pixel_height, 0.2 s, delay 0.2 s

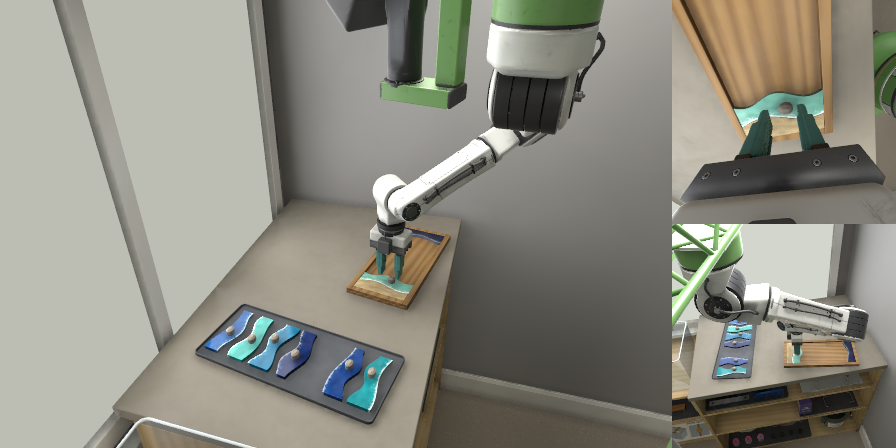R 112 747 1033, 0 100 0, 87 0 -50, 37. Base. Camera 802, -2 50 86, 100 4 0

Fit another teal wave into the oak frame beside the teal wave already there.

R371273067500532500500 B500500500
